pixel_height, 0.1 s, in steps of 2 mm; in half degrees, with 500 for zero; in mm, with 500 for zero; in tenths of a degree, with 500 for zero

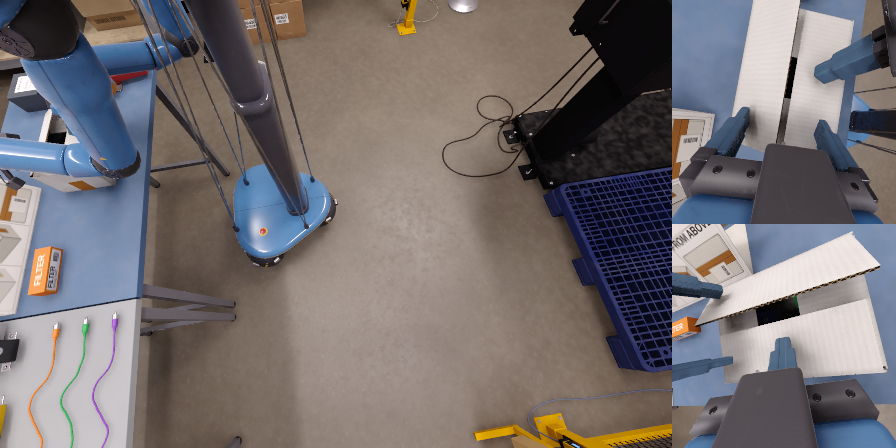R -855 710 570, -51 81 -28, -14 25 96, 0. L -893 691 474, -9 87 49, 99 2 15, 94. Base. Camera 1692, -3 94 33, 100 4 0

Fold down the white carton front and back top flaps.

R076131490500502497500 L052156494501501498500 B500500500
